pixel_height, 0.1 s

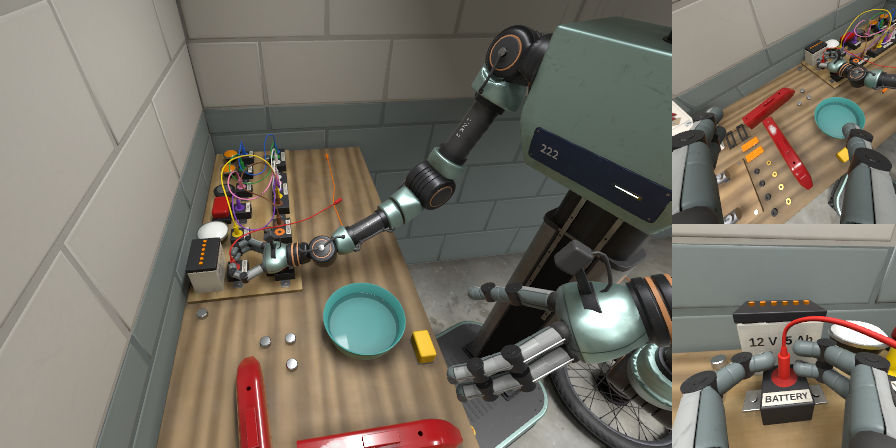R -251 646 562, -99 11 -6, -6 -4 100, 17, tips 0 -17 129, 12 16 131, -12 16 130. L 166 347 203, -76 61 22, 42 22 88, 126, tips 0 75 145, 12 -74 147, -12 -74 147. Base. Camera 710, 2 67 74, 100 -2 0

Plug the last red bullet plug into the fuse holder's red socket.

R236257072493501501499t500500500i500500500m500500500 L473330362 B500500500
